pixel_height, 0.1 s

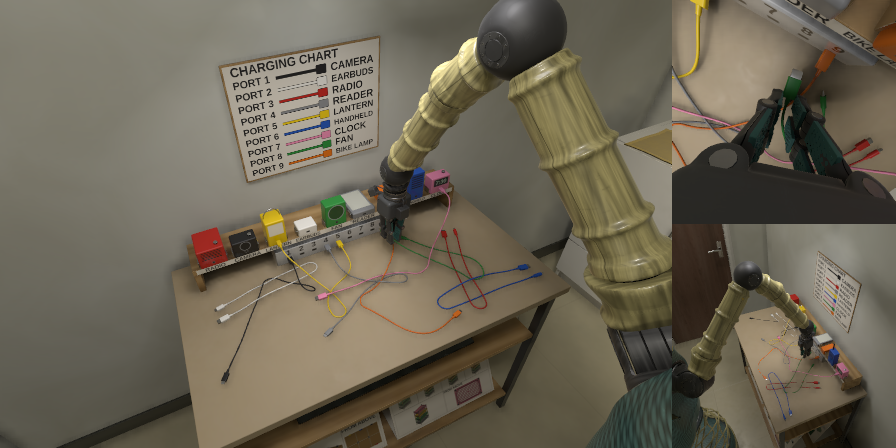R 121 784 874, -3 100 4, 85 0 53, 15. Base. Camera 852, -4 64 76, 100 5 0

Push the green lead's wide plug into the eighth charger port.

R383236048500515500485
